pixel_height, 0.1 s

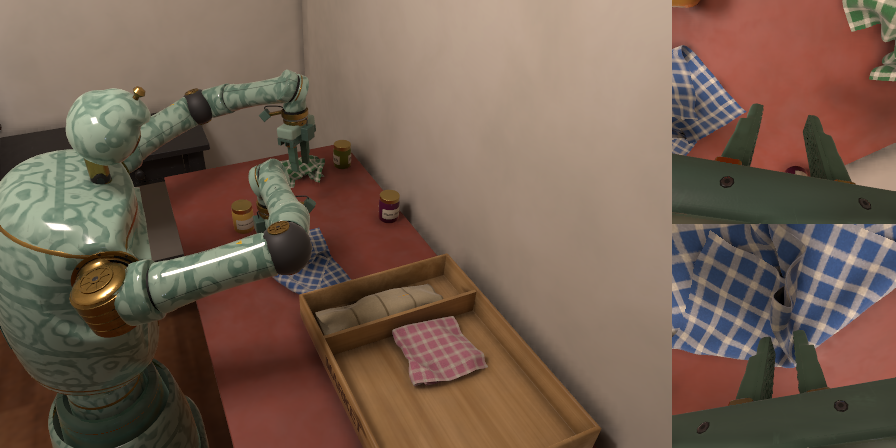R -147 852 1023, 1 100 -1, 35 -1 -94, 19. L -101 758 1287, 6 100 -5, 51 2 86, 40. Base. Camera 906, 0 60 80, 100 1 0

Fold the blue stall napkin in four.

R276243083500511500521 L301167139504513503500 B500500500
